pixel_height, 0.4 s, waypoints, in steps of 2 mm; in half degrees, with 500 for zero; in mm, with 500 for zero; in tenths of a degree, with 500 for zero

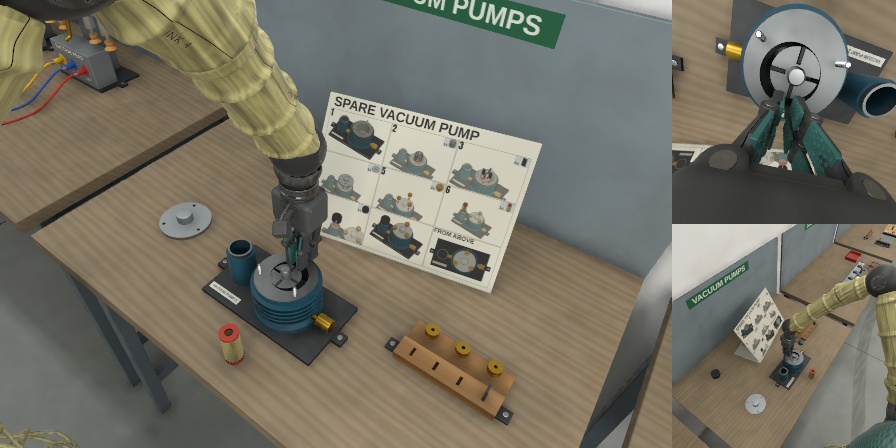R -51 662 597, 0 100 -1, -80 1 61, 11. Base. Camera 1653, 1 70 71, 100 -2 0

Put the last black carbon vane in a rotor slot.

R305240514500500500505 B500500500
